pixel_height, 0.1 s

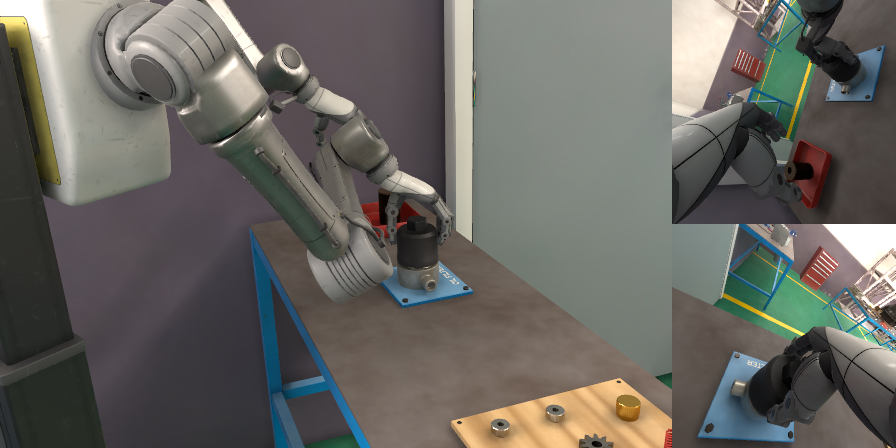R 127 519 1283, -1 100 0, 100 1 0, 75, tips 11 5 134, 25 95 136, 7 98 135, -11 93 132. L -7 392 1509, 10 92 37, -96 0 27, 79, tips 11 -3 134, 25 -99 135, 7 -99 136, -11 -99 131. Base. Camera 624, -2 35 94, 100 6 0

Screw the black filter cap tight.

R416234105500499499485t502522499i498490500m500495500r500498500 L343148232500500500501t500501500i500500500m500501500r500500500 B500500500
